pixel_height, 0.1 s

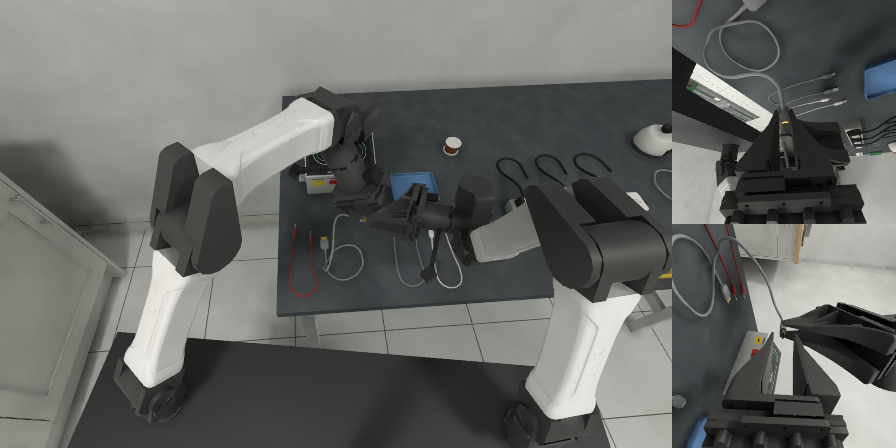R 80 563 375, -94 12 33, -11 -99 6, 24. L 42 561 391, 46 86 -20, 37 2 93, 14. Camera 693, 0 84 55, 100 0 0

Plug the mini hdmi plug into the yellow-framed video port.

R372220129500500500500 L355214133500500500490
